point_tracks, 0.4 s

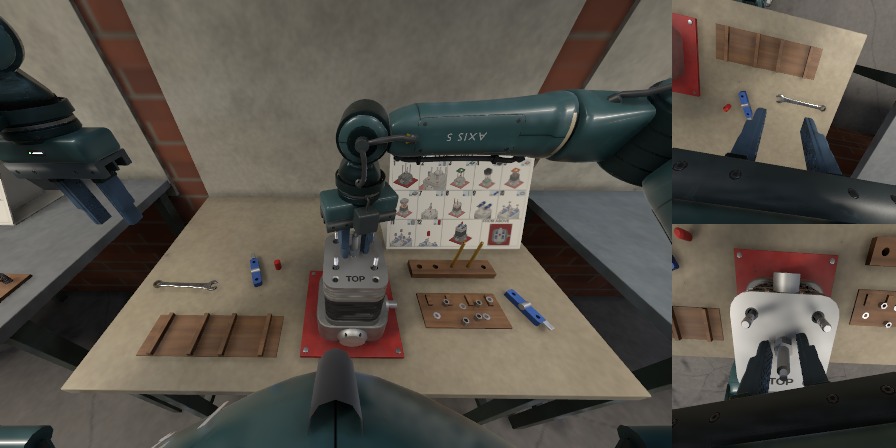R 34 44 410, 0 75 66, 96 -18 20, 28. L -333 -14 337, 1 76 65, -100 -1 3, 40. Base. Head 0 41. Camera 527, 0 -75 -66
0: (357.9, 192.1, 0.331)
1: (341.1, 249.8, 0.406)
2: (366.1, 244.4, 0.415)
10: (46.8, 132.3, 0.259)
11: (94.9, 213.5, 0.338)
12: (133.7, 213.9, 0.337)
base: (0.000, 0.000, 0.000)
head: (-0.001, 0.719)

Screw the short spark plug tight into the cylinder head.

0: (358.4, 192.5, 0.331)
1: (348.5, 248.0, 0.410)
2: (359.1, 246.6, 0.412)
10: (46.7, 132.4, 0.259)
11: (94.8, 213.6, 0.338)
12: (133.5, 214.0, 0.337)
